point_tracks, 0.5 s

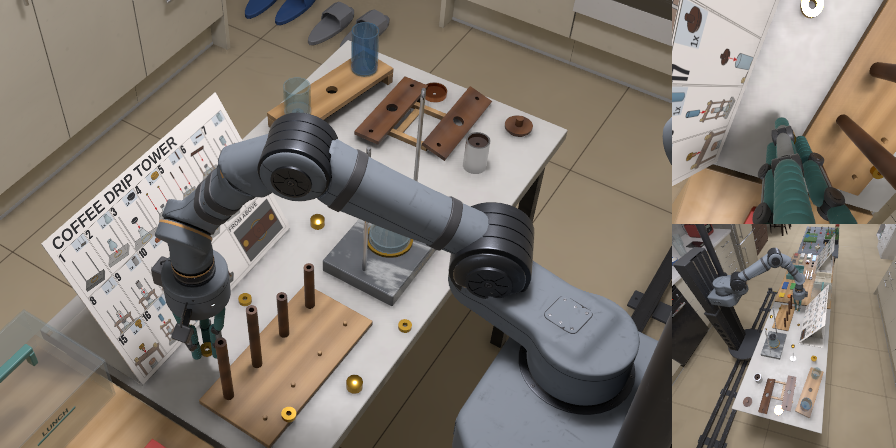R -213 201 1586, -1 67 75, 83 -41 38, 22. Base. Camera 1369, 0 -67 -74
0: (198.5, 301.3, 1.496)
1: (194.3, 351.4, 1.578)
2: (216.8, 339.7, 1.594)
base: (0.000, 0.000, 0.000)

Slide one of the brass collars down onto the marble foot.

0: (212.4, 260.9, 1.415)
1: (208.6, 315.5, 1.497)
2: (229.9, 304.6, 1.512)
